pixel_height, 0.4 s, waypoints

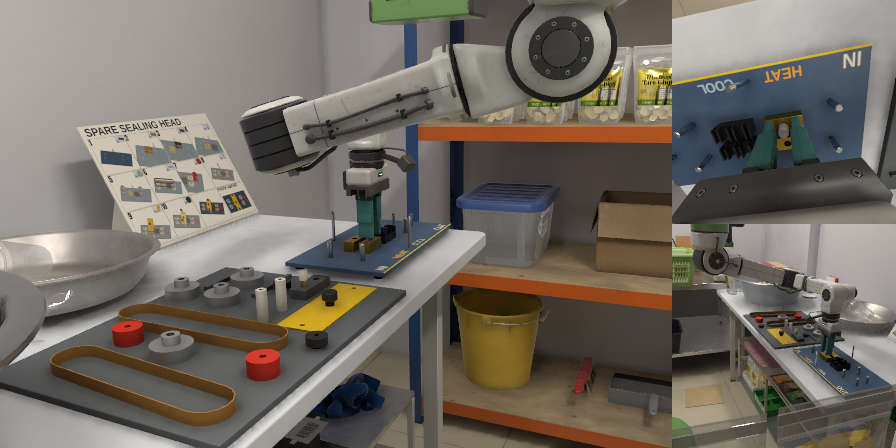R 53 291 1187, 1 100 0, -45 0 -89, 22. Base. Camera 348, -1 23 97, 100 4 0

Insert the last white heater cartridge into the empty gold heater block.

R355219088500501501500 B500500500
